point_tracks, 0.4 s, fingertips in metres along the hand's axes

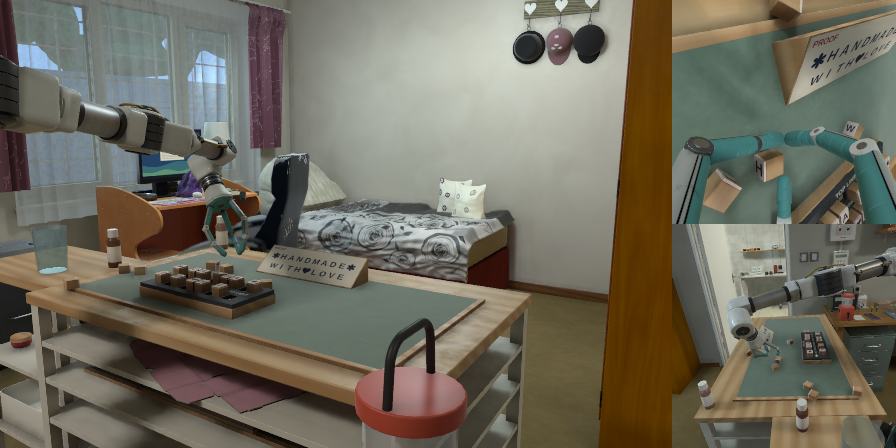R -267 71 1534, 41 85 -34, 5 -39 -92, 26, tips 0 -7 200, 6 4 200, -39 23 200. Base. Camera 398, 0 -99 -17
0: (223.0, 212.2, 1.575)
1: (238.7, 251.9, 1.555)
2: (236.9, 245.9, 1.513)
3 thumb: (0.000, -0.007, 0.200)
4 index: (0.006, 0.004, 0.200)
5 middle: (-0.039, 0.023, 0.200)
base: (0.000, 0.000, 0.000)

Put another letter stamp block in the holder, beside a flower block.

0: (220.3, 214.2, 1.570)
1: (236.0, 254.0, 1.550)
2: (234.0, 248.2, 1.508)
3 thumb: (0.000, -0.006, 0.199)
4 index: (0.005, 0.003, 0.200)
5 middle: (-0.039, 0.022, 0.200)
